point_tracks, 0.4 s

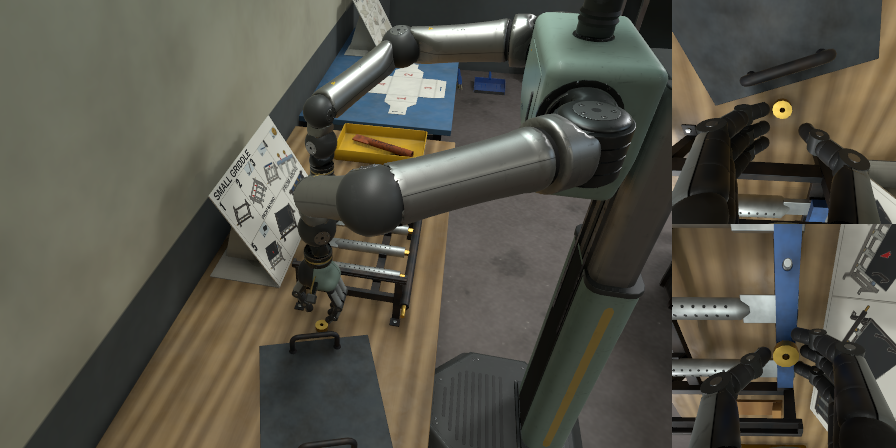R -32 -10 1347, 1 78 62, -99 -8 12, 33, tips 0 -24 145, 23 17 145, 0 27 147, -23 18 145. L -35 190 1156, 1 79 62, -97 -14 19, 33, tips 0 26 145, 23 -25 147, 0 -24 147, -23 -24 147. Base. Camera 933, -1 -79 -62
0: (321.5, 181.2, 1.273)
1: (332.8, 219.8, 1.344)
2: (313.0, 218.3, 1.350)
3: (0.000, -0.024, 0.145)
4: (0.023, 0.017, 0.145)
5: (0.000, 0.027, 0.147)
6: (-0.023, 0.018, 0.145)
10: (317.8, 268.1, 1.082)
11: (308.2, 304.9, 1.161)
12: (330.7, 308.7, 1.151)
13: (0.000, 0.026, 0.145)
14: (0.023, -0.025, 0.147)
15: (0.000, -0.024, 0.147)
16: (-0.023, -0.024, 0.147)
base: (0.000, 0.000, 0.000)

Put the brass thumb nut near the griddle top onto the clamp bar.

0: (321.6, 181.2, 1.273)
1: (332.9, 218.3, 1.349)
2: (313.0, 219.6, 1.346)
3: (0.000, -0.026, 0.145)
4: (0.023, 0.024, 0.147)
5: (0.000, 0.025, 0.147)
6: (-0.023, 0.025, 0.147)
10: (317.9, 272.2, 1.087)
11: (308.4, 308.5, 1.166)
12: (330.8, 312.4, 1.156)
